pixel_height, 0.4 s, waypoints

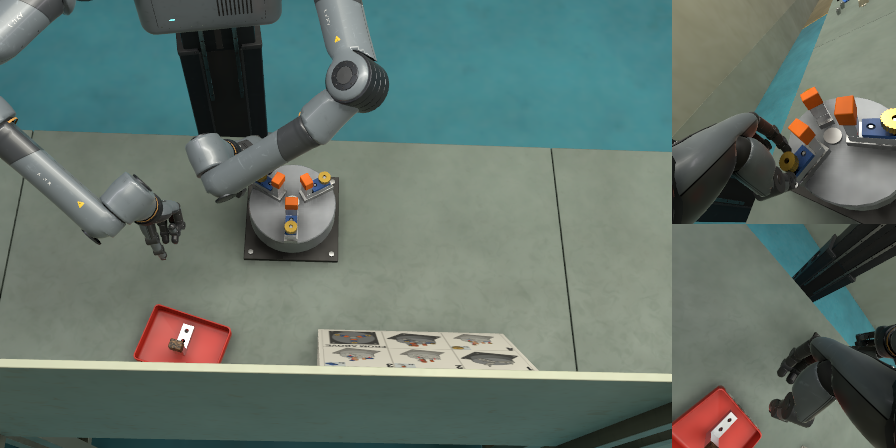R -281 1434 564, 16 85 -50, 14 48 87, 33, tips 16 22 123, 26 72 125, 6 72 124, -13 41 66. L -101 1492 763, 1 100 -1, -73 1 -69, 13, tips 15 -27 123, 26 -69 125, 6 -44 66, -13 -41 58. Camera 1641, 4 92 40, 100 -5 0

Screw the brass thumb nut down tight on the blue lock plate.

R165244207500500500499t500500500i500499500r500500500 L258174148500405500505t501504500i500498500m500500503r500501502
